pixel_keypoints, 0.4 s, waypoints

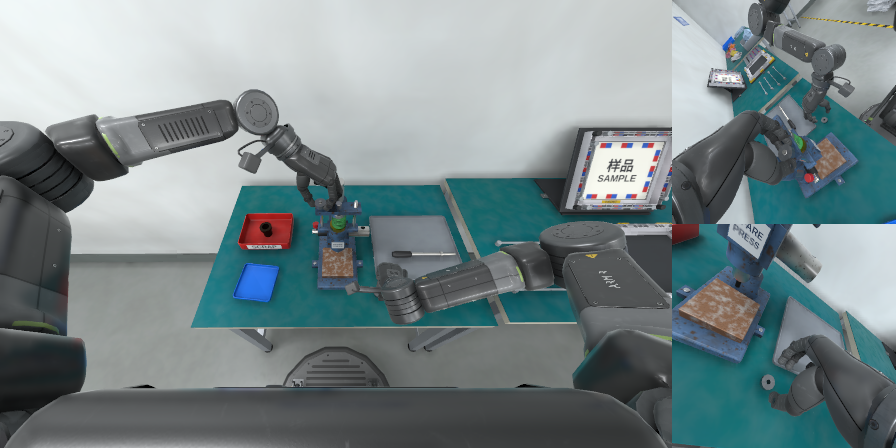R 134 186 664, 0 61 79, 17 -78 60, 44, tips 15 17 124, 24 76 126, 6 76 125, -10 40 66, -21 39 59. L -39 -50 525, 0 61 79, -99 -10 7, 18, tips 16 -31 124, 23 -64 125, 6 -65 125, -10 -41 57, -22 -41 51. Base. Head 0 52. Camera 1441, 0 -61 -79

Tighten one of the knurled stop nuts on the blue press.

R551565500543605504544579496t500500500m500500500r500500500l500500500 L479402502481462511486471492t500477491i498511496m500512495r500498499l500500500 B500500500
